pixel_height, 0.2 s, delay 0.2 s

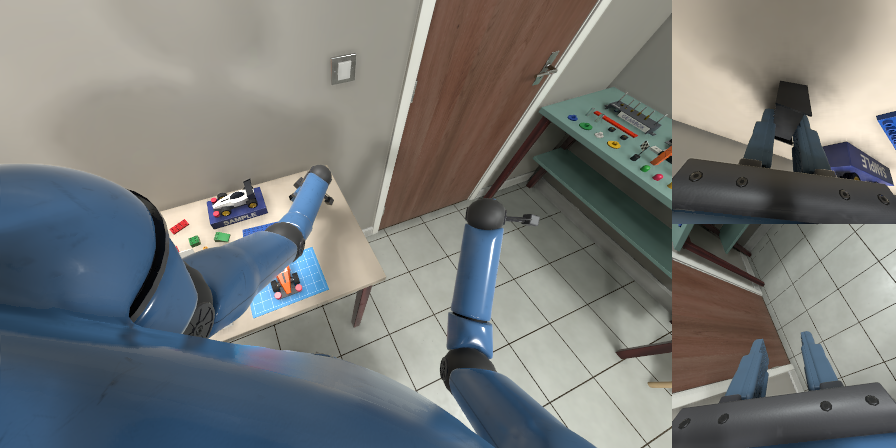R 438 628 424, 52 74 43, 8 46 -88, 39. L -150 811 656, -44 85 29, -56 -1 -83, 24. Base. Camera 837, 0 83 55, 100 0 0

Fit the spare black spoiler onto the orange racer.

R488220209 L296195048498505500477 B500500500
